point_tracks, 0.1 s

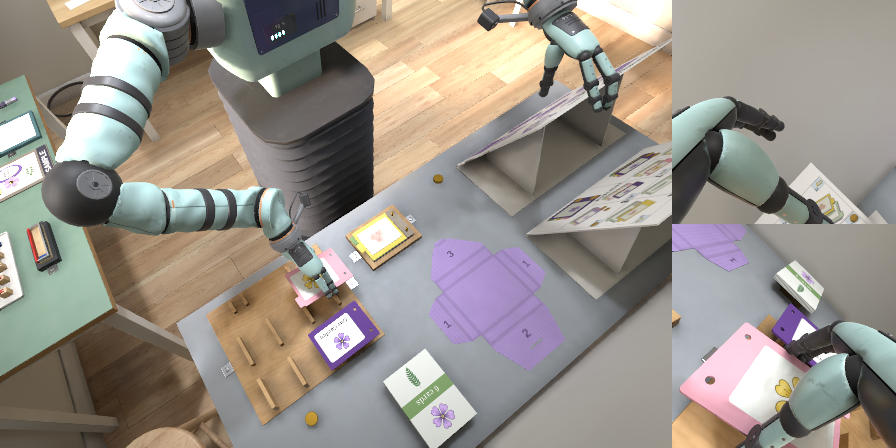R -33 111 814, 21 48 85, 56 66 -51, 81, tips 13 -12 103, 18 88 105, 4 84 105. L 350 -190 569, 27 77 57, -36 -47 81, 81, tips 13 10 103, 18 -89 104, 3 -89 105. Base. Camera 819, -9 -50 -86
0: (303.7, 251.5, 0.712)
1: (307.3, 258.1, 0.840)
2: (332.5, 292.4, 0.789)
3: (0.013, -0.012, 0.103)
4: (0.018, 0.088, 0.105)
5: (0.004, 0.084, 0.105)
10: (576.7, 8.1, 0.500)
11: (542.6, 89.9, 0.609)
12: (600.3, 103.5, 0.528)
13: (0.013, 0.010, 0.103)
14: (0.018, -0.089, 0.104)
15: (0.003, -0.089, 0.105)
base: (0.000, 0.000, 0.000)

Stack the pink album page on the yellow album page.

0: (323.2, 236.5, 0.726)
1: (326.6, 245.6, 0.852)
2: (349.9, 275.2, 0.806)
3: (0.013, -0.005, 0.105)
4: (0.018, 0.084, 0.106)
5: (0.004, 0.081, 0.105)
10: (576.8, 8.0, 0.500)
11: (542.6, 89.8, 0.610)
12: (600.4, 103.4, 0.528)
